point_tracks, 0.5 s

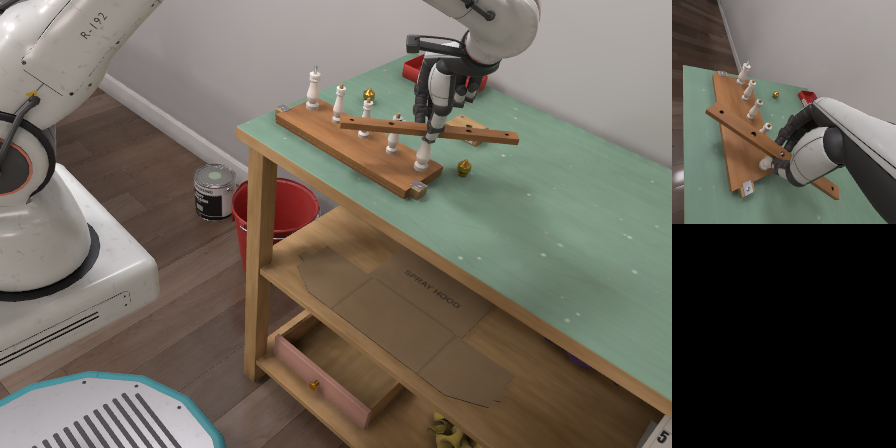R 165 -174 1069, -12 74 66, -6 -67 74, 21, tips 22 45 176, 34 88 178, 9 87 178, -14 57 90, -30 56 82. Camera 1462, 11 -76 -64
0: (444.9, 62.3, 0.989)
1: (430.7, 131.0, 1.054)
2: (426.7, 118.3, 1.084)
3: (0.022, 0.045, 0.176)
4: (0.034, 0.088, 0.178)
5: (0.009, 0.087, 0.178)
6: (-0.014, 0.057, 0.090)
7: (-0.030, 0.056, 0.082)

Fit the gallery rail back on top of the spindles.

0: (445.5, 60.1, 0.986)
1: (430.4, 126.7, 1.056)
2: (427.9, 118.7, 1.075)
3: (0.023, 0.070, 0.168)
4: (0.032, 0.077, 0.174)
5: (0.008, 0.075, 0.173)
6: (-0.015, 0.058, 0.083)
7: (-0.030, 0.058, 0.075)
